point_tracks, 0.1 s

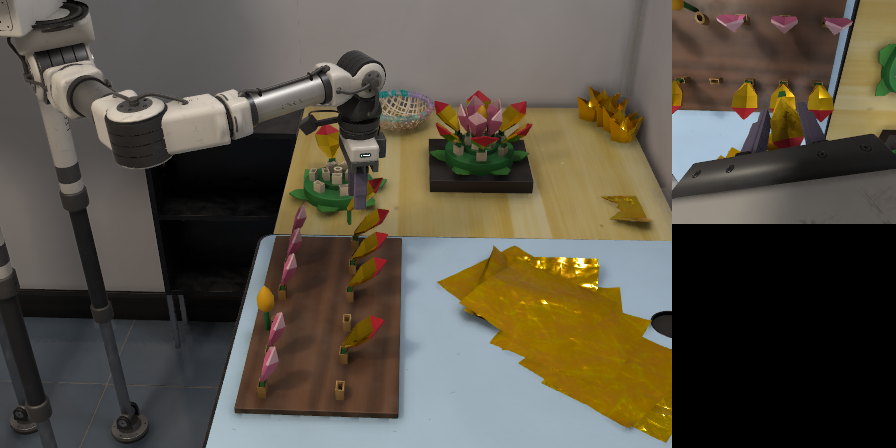R 37 -50 1513, -1 85 52, -18 -52 84, 38. Base. Camera 942, -3 -84 -54
0: (357.6, 132.0, 1.450)
1: (359.4, 202.8, 1.489)
2: (352.7, 186.4, 1.538)
base: (0.000, 0.000, 0.000)

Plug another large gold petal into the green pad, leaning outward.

0: (357.9, 113.0, 1.503)
1: (361.3, 181.0, 1.544)
2: (352.3, 167.1, 1.588)
